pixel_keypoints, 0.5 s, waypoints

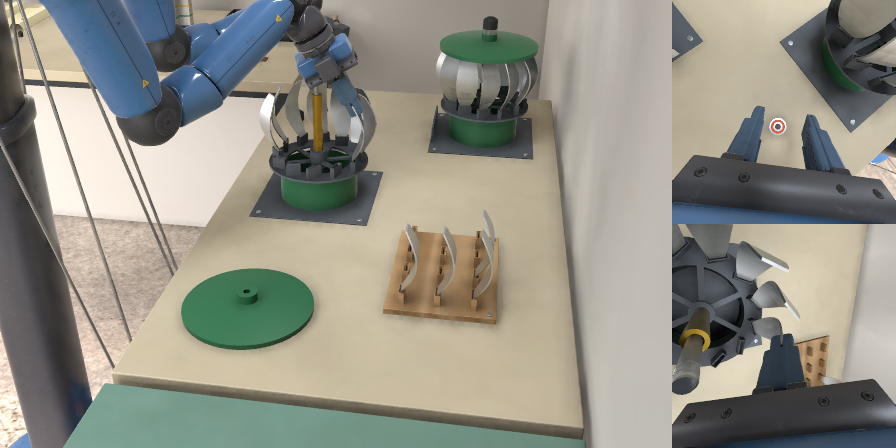R 32 -208 1476, 49 76 44, 87 -42 -24, 1. L -5 -250 1738, 27 96 5, -85 27 -45, 46. Base. Camera 750, -1 -87 -50

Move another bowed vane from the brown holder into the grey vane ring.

R493237503520319513527311517 L481238500 B500500500
